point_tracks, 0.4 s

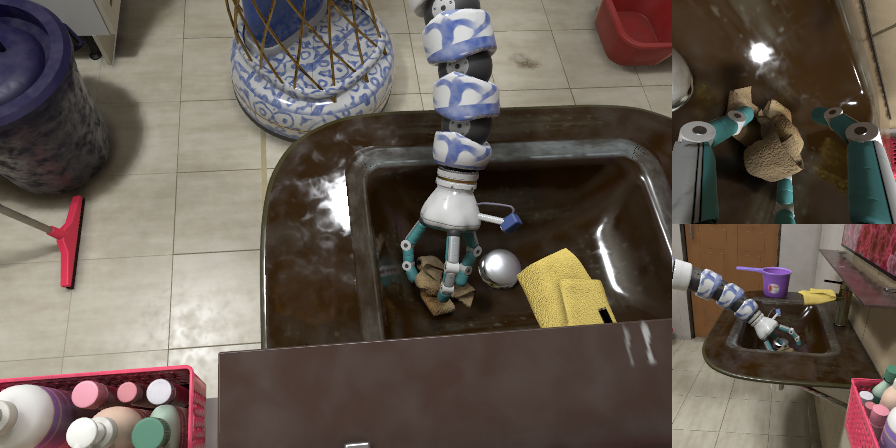R 162 89 777, -11 96 27, -87 4 -49, 71, tips 0 -47 148, 38 22 149, -34 21 148. Camera 1489, 6 -39 -92
0: (451.0, 205.6, 0.745)
1: (459.4, 276.4, 0.800)
2: (415.1, 282.0, 0.755)
3: (0.000, -0.047, 0.148)
4: (0.038, 0.022, 0.149)
5: (-0.034, 0.021, 0.148)

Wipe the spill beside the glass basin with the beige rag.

0: (453.8, 195.0, 0.724)
1: (471.7, 267.3, 0.789)
2: (405.2, 274.9, 0.724)
3: (0.000, -0.060, 0.146)
4: (0.053, 0.031, 0.146)
5: (-0.065, 0.036, 0.143)
